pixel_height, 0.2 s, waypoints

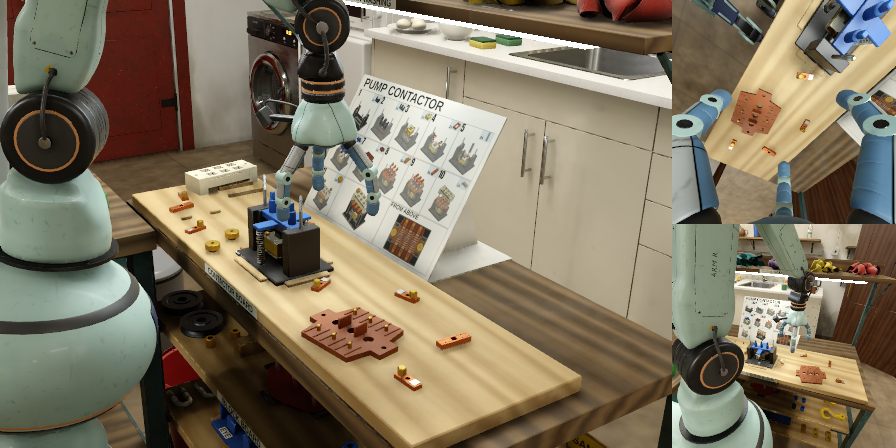R -16 395 1075, 1 100 3, 78 -2 62, 127, tips 0 -72 147, 62 36 147, -62 36 147. Base. Camera 589, 0 37 93, 100 0 0

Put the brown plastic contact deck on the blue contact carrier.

R335206195499497500501t500500500i500500501m500500501
